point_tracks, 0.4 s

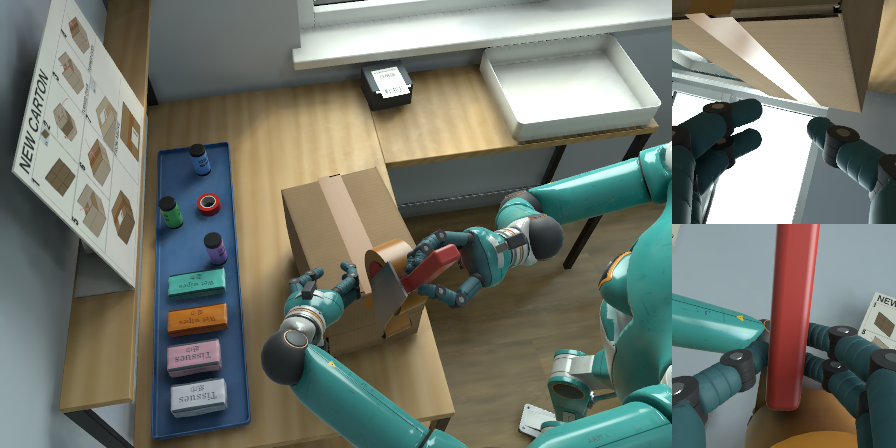R 120 73 794, -85 22 -47, -33 -93 16, 16, tips 0 -16 144, 12 18 147, -12 15 147. L -8 85 972, 24 -39 89, -96 2 27, 30, tips 0 24 145, 12 -23 147, -12 -23 147. Base. Camera 1144, -2 -58 -81
0: (485.5, 254.3, 0.850)
1: (426.5, 288.0, 0.791)
2: (417.4, 263.4, 0.797)
3: (0.000, -0.016, 0.144)
4: (0.012, 0.018, 0.147)
5: (-0.012, 0.015, 0.147)
10: (310.8, 310.7, 0.865)
11: (316.4, 273.1, 0.979)
12: (344.9, 273.1, 0.965)
13: (0.000, 0.024, 0.145)
14: (0.012, -0.023, 0.147)
15: (-0.012, -0.023, 0.147)
base: (0.000, 0.000, 0.000)

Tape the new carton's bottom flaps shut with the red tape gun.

0: (472.1, 200.8, 0.876)
1: (411.1, 220.3, 0.818)
2: (405.6, 207.4, 0.824)
3: (0.000, 0.010, 0.129)
4: (0.012, -0.007, 0.136)
5: (-0.012, 0.000, 0.141)
10: (311.3, 309.5, 0.863)
11: (316.8, 271.9, 0.976)
12: (345.4, 271.9, 0.963)
15: (-0.012, -0.023, 0.146)
